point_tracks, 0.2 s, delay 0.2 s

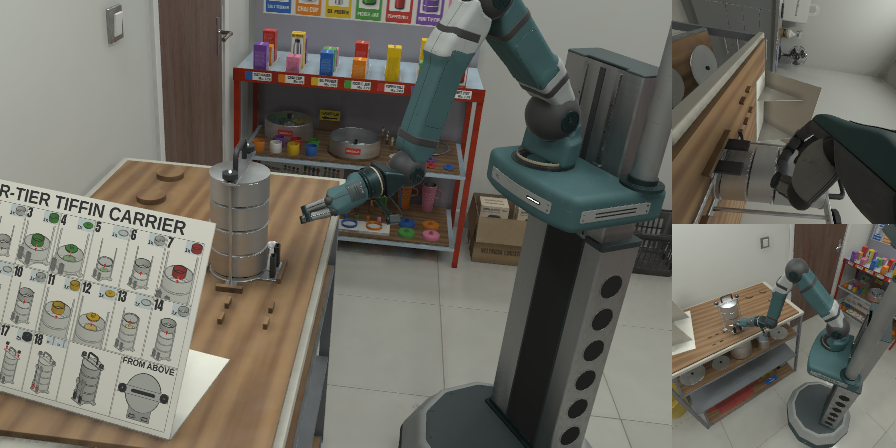R -69 -9 1353, -88 36 31, -29 11 -95, 0, tips 18 38 105, 20 50 107, 7 43 68. Base. Camera 1620, 6 -89 -45
0: (355.1, 195.2, 1.316)
1: (300.9, 217.7, 1.362)
2: (297.4, 218.8, 1.343)
3: (0.018, 0.038, 0.105)
4: (0.020, 0.050, 0.107)
5: (0.007, 0.043, 0.068)
base: (0.000, 0.000, 0.000)

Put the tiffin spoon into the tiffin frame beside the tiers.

0: (335.2, 172.0, 1.364)
1: (301.2, 214.6, 1.421)
2: (294.4, 213.2, 1.406)
3: (0.018, 0.040, 0.105)
4: (0.019, 0.049, 0.106)
5: (0.007, 0.044, 0.068)
